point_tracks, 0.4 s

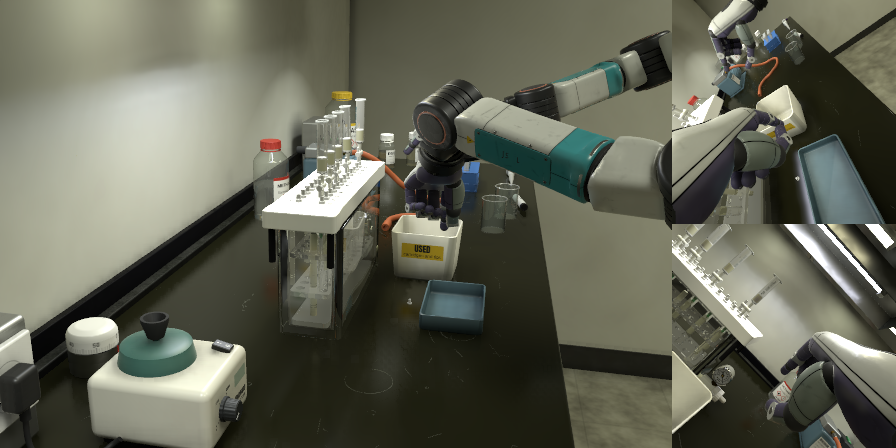R 156 -122 1284, -59 72 37, -80 -58 -16, 20, tips 15 20 122, 15 75 123, 6 36 87, -9 31 78, -18 32 70. L 158 20 1053, -1 97 25, 1 25 -97, 0, tips 33 -78 95, 29 -111 116, 6 -29 74, -8 -26 69, -19 -29 64. Camera 441, 1 -96 -29
0: (463.9, 104.8, 1.239)
1: (429.3, 162.6, 1.287)
2: (411.9, 149.5, 1.280)
3: (0.015, 0.020, 0.122)
4: (0.015, 0.075, 0.123)
5: (0.006, 0.036, 0.087)
6: (-0.009, 0.031, 0.078)
7: (-0.018, 0.032, 0.070)
10: (444.4, 157.0, 1.023)
11: (441.7, 238.4, 1.043)
12: (439.6, 234.8, 1.062)
13: (0.033, -0.078, 0.095)
14: (0.029, -0.111, 0.116)
15: (0.006, -0.029, 0.074)
16: (-0.008, -0.026, 0.069)
17: (-0.019, -0.029, 0.064)

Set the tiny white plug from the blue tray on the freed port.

0: (464.4, 104.7, 1.240)
1: (429.9, 162.5, 1.288)
2: (412.4, 149.4, 1.281)
4: (0.015, 0.076, 0.123)
7: (-0.018, 0.033, 0.070)
10: (444.5, 158.9, 1.024)
11: (441.8, 240.2, 1.044)
12: (440.1, 236.7, 1.063)
14: (0.029, -0.110, 0.115)
17: (-0.018, -0.029, 0.065)
